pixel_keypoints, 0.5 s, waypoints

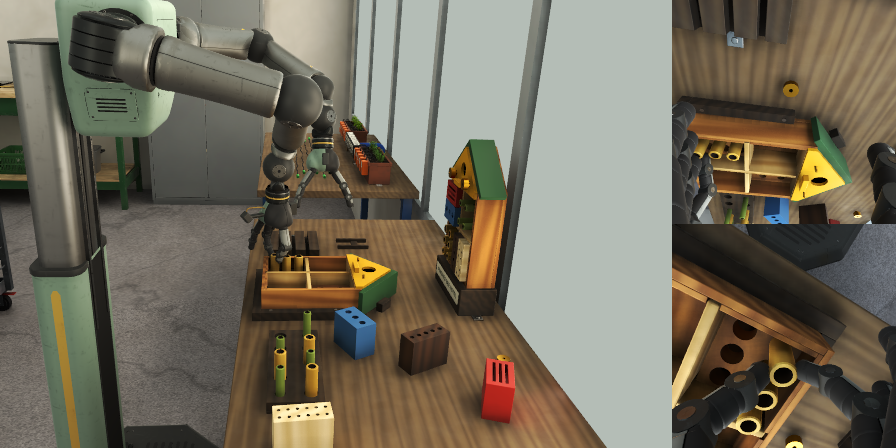R -156 77 1475, -8 92 39, -63 -35 70, 16, tips 0 -19 145, 23 78 145, 0 15 146, -23 78 145. L -35 -61 1603, 1 100 3, 99 -1 16, 126, tips 0 75 145, 23 -74 147, 0 -74 147, -23 -74 147. Base. Camera 659, 4 -94 -33

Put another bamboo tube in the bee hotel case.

R440481501440548504436543497t500510496i500500500m500485494r500500500 L486401500512465500460466500t500500500i500501500m500500500r500500500 B500500500
